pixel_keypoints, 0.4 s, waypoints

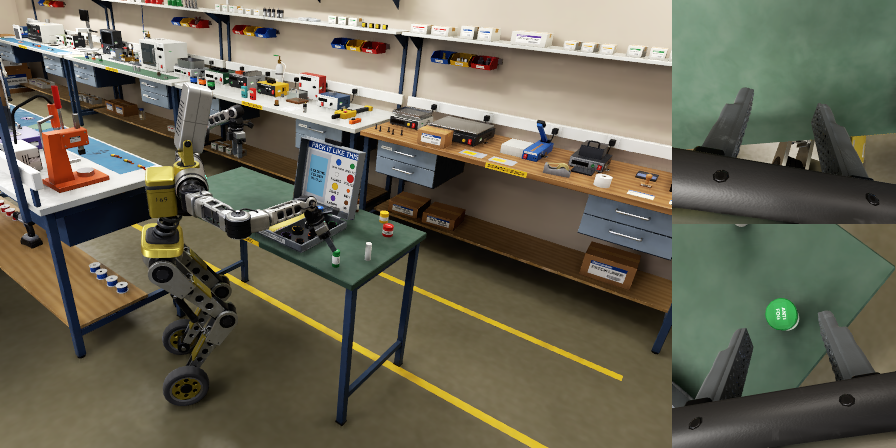R -17 81 1908, 44 76 48, 20 44 -87, 57. L -487 -346 2381, -5 89 44, 55 40 -74, 51. Base. Camera 1019, 5 -90 -44

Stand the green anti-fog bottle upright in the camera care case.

R486510514498536513502550514 L400359500 B500500500
